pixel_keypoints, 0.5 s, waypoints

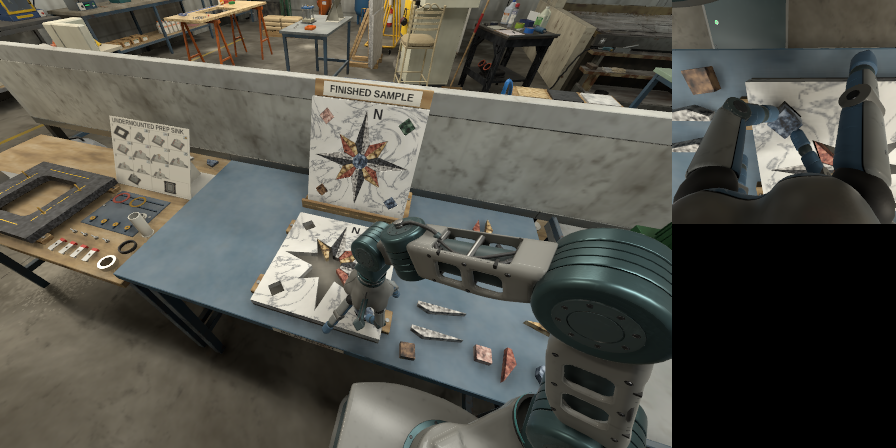R 74 219 661, 0 68 73, -46 -65 61, 30, tips 0 -23 156, 109 0 150, 0 26 156, -97 0 155. Base. Camera 693, 0 -68 -73

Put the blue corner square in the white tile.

R531592508531636513524619500t500507496i500500500m500488495r499500500 B500500500
